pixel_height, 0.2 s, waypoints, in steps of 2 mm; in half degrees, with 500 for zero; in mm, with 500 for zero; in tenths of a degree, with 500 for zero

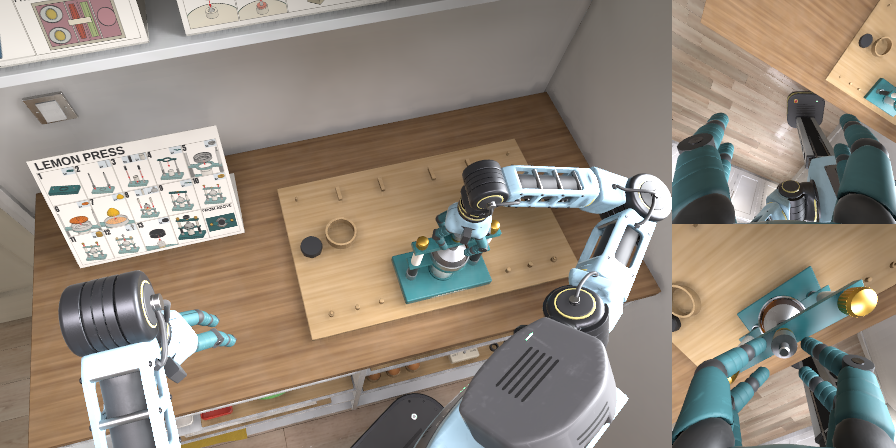R 256 953 455, 0 100 0, 96 0 -28, 35, tips 18 -26 131, 19 25 131, -19 24 131, -19 -25 131. L -202 661 138, 0 100 0, 72 0 69, 112, tips 19 66 131, 19 -66 131, -19 -66 131, -19 66 131. Base. Camera 2047, 0 89 46, 100 0 0

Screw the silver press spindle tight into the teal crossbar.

R463239547500418500501t500500500i500500500m500500500r500500500 L179363693
